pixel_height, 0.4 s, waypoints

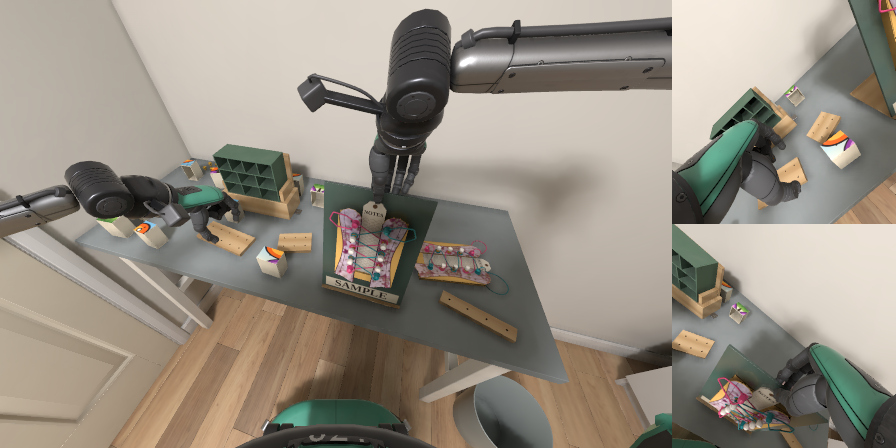R 76 250 315, -1 100 -8, 23 8 97, 0, tips 16 37 124, 22 51 125, 4 50 125, -12 50 121, -27 52 109. L -251 370 346, 4 100 9, -43 9 -90, 33, tips 15 -13 124, 15 -80 125, 6 -43 75, -10 -40 67, -21 -39 60. Base. Head 0 41. Camera 538, 0 72 69, 100 0 0

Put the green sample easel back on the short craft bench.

R380186278492500502500t501524490i498487494m500495498r500497499l500500500 L224226168t500500500i499500500m500501500r499500500l499500500 B500500500
